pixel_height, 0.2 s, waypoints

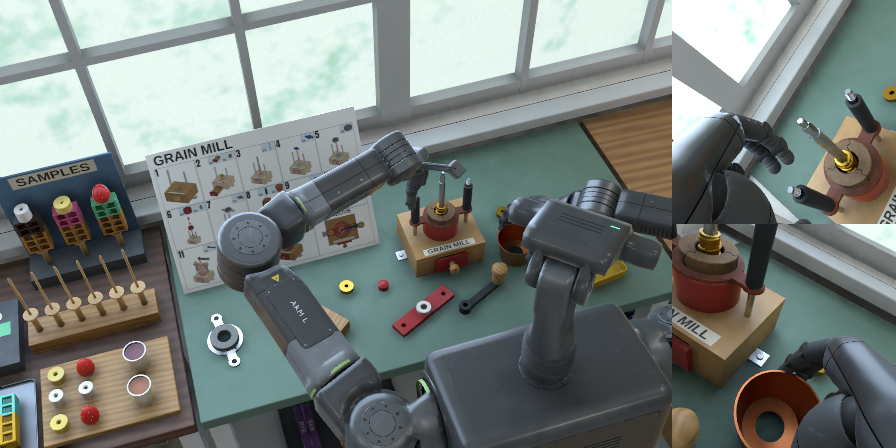R 280 1339 1053, -30 95 -13, -43 -2 90, 71, tips 15 5 125, 24 92 125, 6 91 125, -10 43 56, -22 42 51. L 72 1194 1068, 0 100 0, -25 0 -97, 50, tips 15 -15 124, 24 -79 125, 6 -79 125, -10 -40 66, -21 -39 59. Base. Camera 1387, -5 77 64, 100 7 0

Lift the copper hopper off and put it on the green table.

R518240047500500500501t501499500i500501500m499501500r500500500l500500500 L414191192499499500489t500495500i500505500m500505500r500500500l500500500 B500500500
